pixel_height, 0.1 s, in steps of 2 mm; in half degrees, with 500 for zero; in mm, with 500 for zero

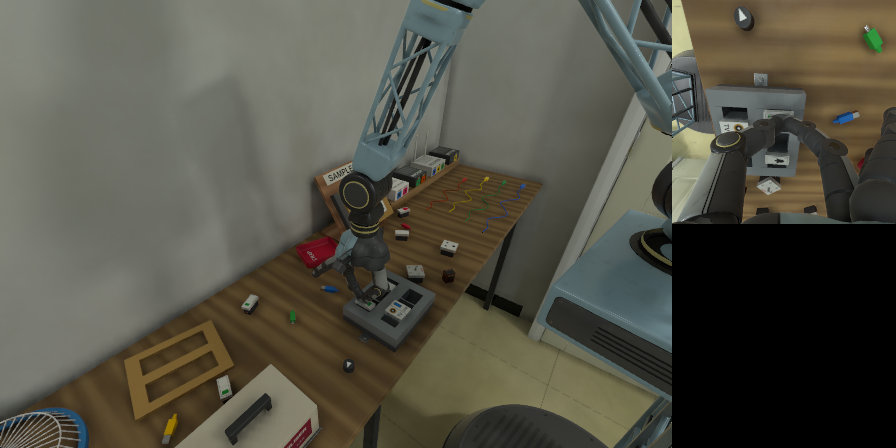R 55 546 569, 0 100 0, -75 0 66, 0, tips 0 -12 176, 30 125 157, 0 9 179, -30 125 157. Camera 1431, -1 53 85, 100 2 0

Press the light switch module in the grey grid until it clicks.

R362295436500500500500t500508497i500493506m500485494r500493506
